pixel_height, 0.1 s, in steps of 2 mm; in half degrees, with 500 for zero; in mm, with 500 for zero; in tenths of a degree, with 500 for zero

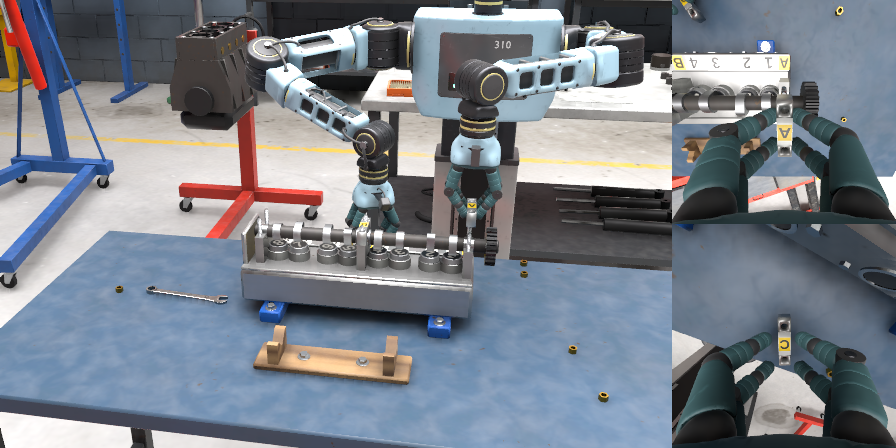R 72 660 1384, 0 100 1, -97 0 -25, 23, tips 19 -20 131, 19 19 131, -19 19 131, -19 -19 131. L 234 496 1168, 0 100 0, 98 0 -19, 9, tips 19 13 130, 19 -12 130, -19 -12 130, -19 14 131. Base. Camera 1516, 0 41 91, 100 1 0

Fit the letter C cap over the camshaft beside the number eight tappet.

R371246418500500500499i500500500m500500500r500500500 L470213501500500500491t500475486i500537474m500536475r500464476 B500500500
